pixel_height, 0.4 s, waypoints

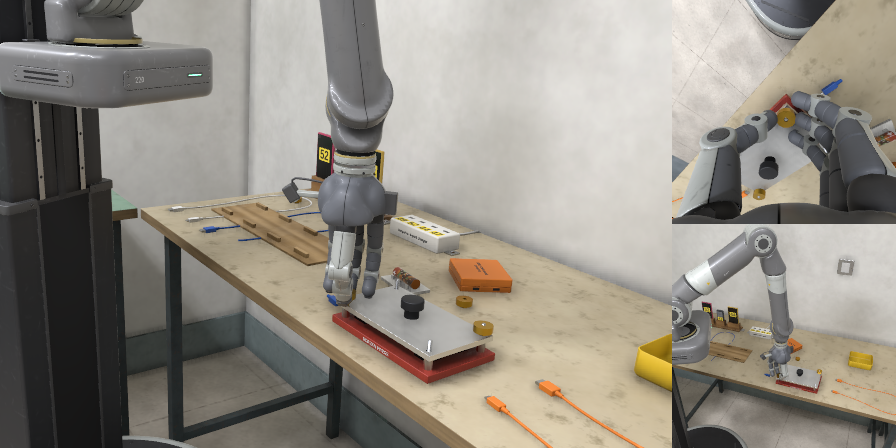R 37 393 959, 0 100 0, 22 0 97, 23, tips 0 -21 175, 30 18 177, 0 25 178, -30 18 177. Base. Camera 458, 2 30 96, 100 -5 0

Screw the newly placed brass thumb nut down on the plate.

R346285065500599500485t500506498i500500500m500492498r500500500 B500500500
